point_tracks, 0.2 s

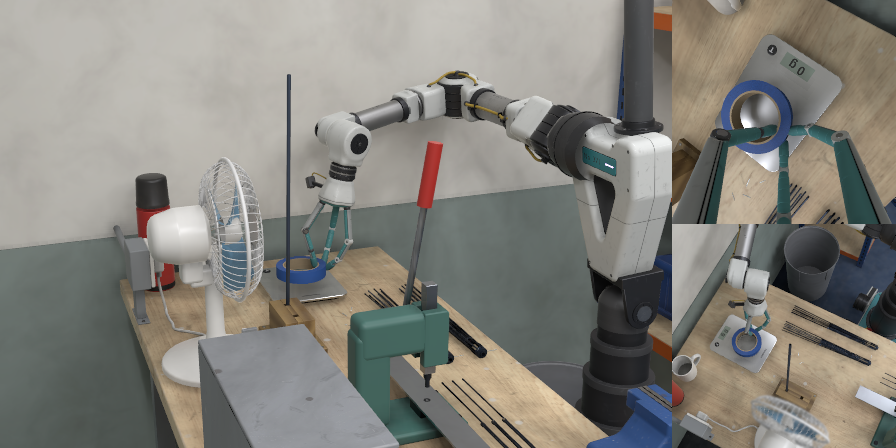R -31 90 2169, -21 95 24, 90 9 42, 15, tips 0 -16 199, 11 7 199, -12 6 199. Base. Camera 816, -1 -95 -31
0: (332.6, 212.4, 2.140)
1: (314.5, 262.0, 2.161)
2: (328.6, 263.2, 2.176)
3: (0.000, -0.016, 0.199)
4: (0.011, 0.007, 0.199)
5: (-0.012, 0.006, 0.199)
base: (0.000, 0.000, 0.000)

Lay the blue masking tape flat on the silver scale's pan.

0: (332.6, 219.3, 2.145)
1: (317.4, 268.9, 2.169)
2: (325.5, 269.6, 2.178)
3: (0.000, -0.002, 0.195)
4: (0.004, -0.005, 0.195)
5: (-0.008, -0.003, 0.196)
